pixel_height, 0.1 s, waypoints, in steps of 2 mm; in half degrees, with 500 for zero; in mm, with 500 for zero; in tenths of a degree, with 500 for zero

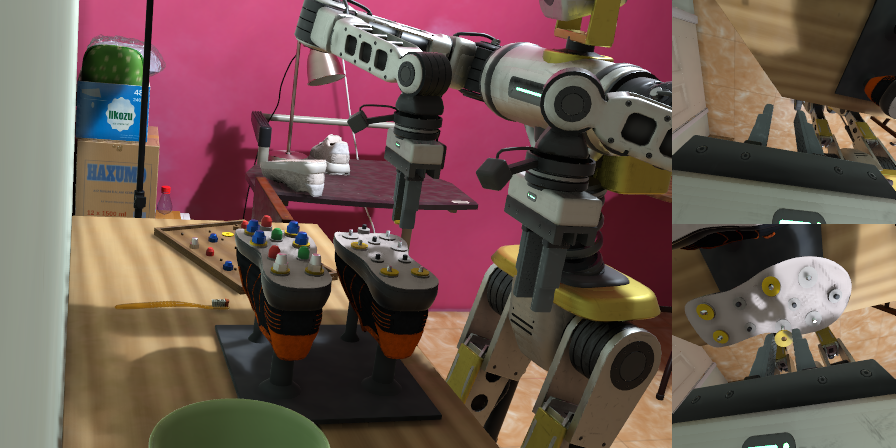R 140 331 1193, 1 100 1, -26 0 97, 24. L 249 303 849, 0 100 0, -26 0 97, 30. Base. Camera 1350, 3 28 96, 99 -12 0

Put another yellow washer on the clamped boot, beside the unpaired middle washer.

R401229499499498500498 L532292524 B500500500
